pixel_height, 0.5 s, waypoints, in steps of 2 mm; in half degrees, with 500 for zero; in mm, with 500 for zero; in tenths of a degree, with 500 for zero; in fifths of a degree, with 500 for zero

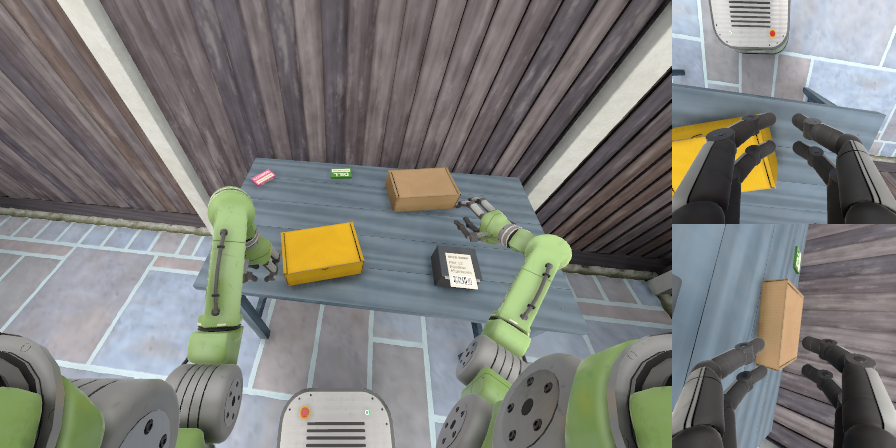R 395 611 517, -32 44 84, -16 -90 41, 41, tips 18 -29 147, 18 28 146, -18 29 146, -18 -28 147. L -199 617 319, -1 100 0, -100 -1 0, 17, tips 18 16 147, 18 -17 147, -18 -17 147, -18 19 146. Base. Head 0 52. Camera 1553, 0 79 61, 100 0 0

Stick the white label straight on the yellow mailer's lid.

R462212471500500500501t500500500i500500500m500499500r500500500 L260271468500500500483t500490500i500510500m500509500r500493500 B500500500
